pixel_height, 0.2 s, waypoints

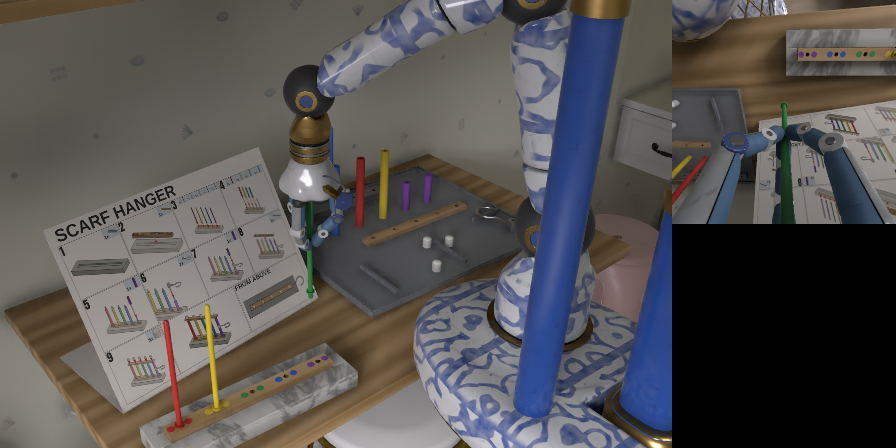R -40 623 1050, -1 100 6, -99 -1 -10, 3, tips 0 -8 146, 9 5 146, -9 5 146. Base. Camera 834, 0 49 87, 100 0 0

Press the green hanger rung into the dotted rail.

R273269211503499502497t500507497i489493494m509495495 B500500500
